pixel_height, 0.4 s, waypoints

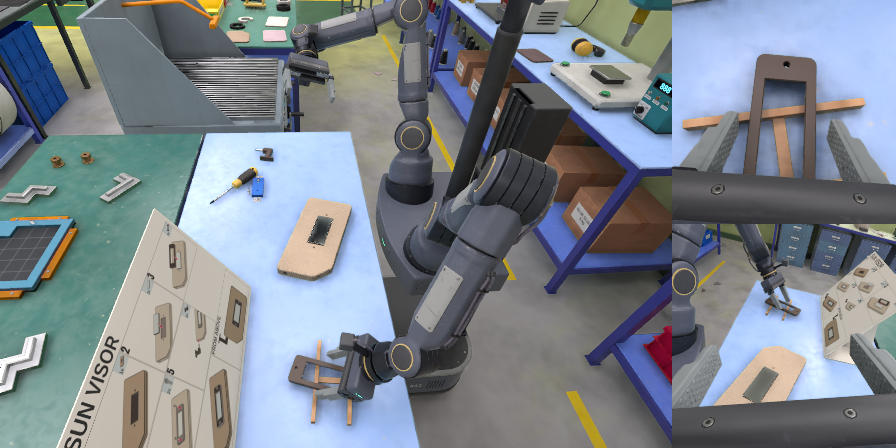R -51 444 956, 13 27 -95, -94 -28 -21, 110. L 12 755 334, -64 75 17, 26 0 97, 76. Camera 787, 3 70 72, 100 -4 0

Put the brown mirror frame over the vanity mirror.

R310092344500500500500 L327373032500499500476
